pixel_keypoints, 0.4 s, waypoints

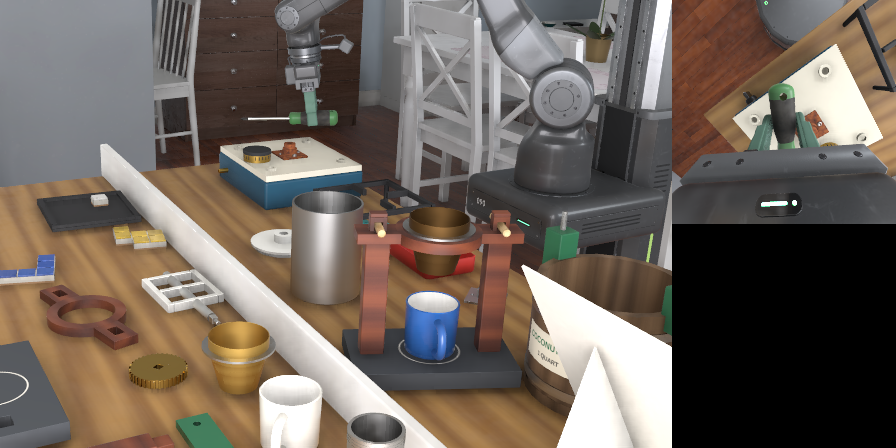R -49 -224 2001, 10 94 34, -2 34 -94, 33. Base. Camera 1403, 4 -94 -34

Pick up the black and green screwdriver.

R475287516481365514482372519 B500500500
